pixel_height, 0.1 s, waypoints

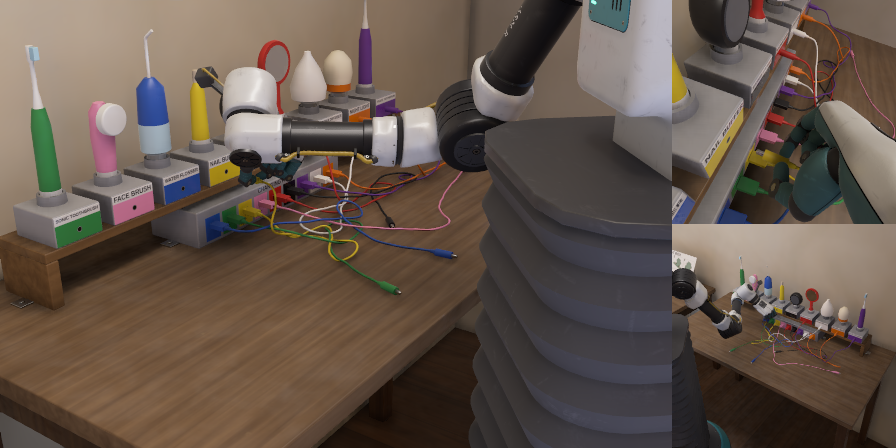R -134 441 1265, -32 92 23, 59 0 80, 1, tips 18 34 107, 19 53 109, 6 45 62, -10 44 56, -22 42 50. Base. Camera 533, 0 38 93, 100 1 0

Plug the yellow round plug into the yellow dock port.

R246180093497500495499t501510494i503487492m500500500r500500499l501499500
